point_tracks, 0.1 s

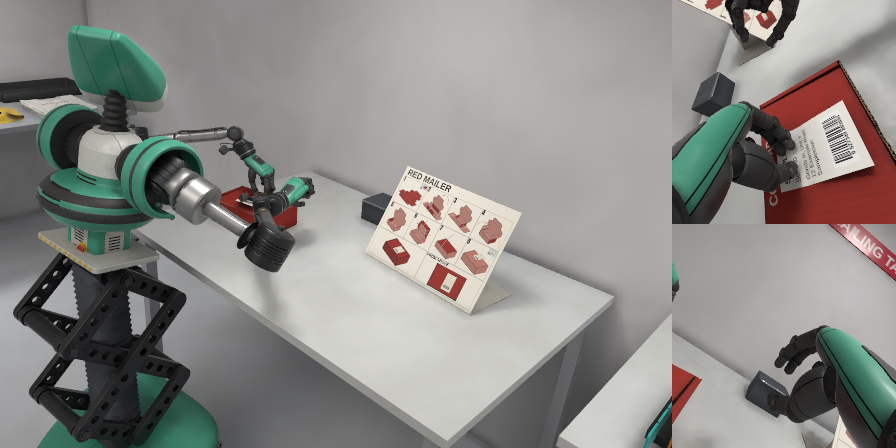R -98 -87 1878, 43 27 86, 39 -92 9, 30, tips 15 24 124, 24 69 125, 6 69 125, -10 40 66, -21 39 60. L -256 -96 2010, -6 91 42, -92 -21 34, 12, tips 14 -33 124, 23 -60 125, 7 -61 125, -10 -40 66, -21 -39 60. Base. Camera 858, 6 -91 -42
0: (284.8, 183.1, 1.775)
1: (300.8, 202.8, 1.876)
2: (307.1, 188.4, 1.880)
3: (0.015, 0.024, 0.124)
4: (0.024, 0.069, 0.125)
5: (0.006, 0.069, 0.125)
6: (-0.010, 0.040, 0.066)
7: (-0.021, 0.039, 0.060)
10: (259.6, 160.9, 1.960)
11: (255.4, 193.6, 2.016)
12: (263.6, 195.5, 2.005)
13: (0.014, -0.033, 0.124)
14: (0.023, -0.060, 0.125)
15: (0.007, -0.061, 0.125)
16: (-0.010, -0.040, 0.066)
17: (-0.021, -0.039, 0.060)
base: (0.000, 0.000, 0.000)

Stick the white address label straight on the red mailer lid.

0: (285.1, 183.3, 1.777)
1: (301.2, 203.0, 1.878)
2: (307.4, 188.7, 1.882)
7: (-0.022, 0.039, 0.059)
10: (259.7, 163.9, 1.967)
11: (254.6, 196.4, 2.023)
12: (264.1, 198.6, 2.010)
13: (0.010, -0.030, 0.125)
14: (0.023, -0.061, 0.125)
15: (0.006, -0.065, 0.127)
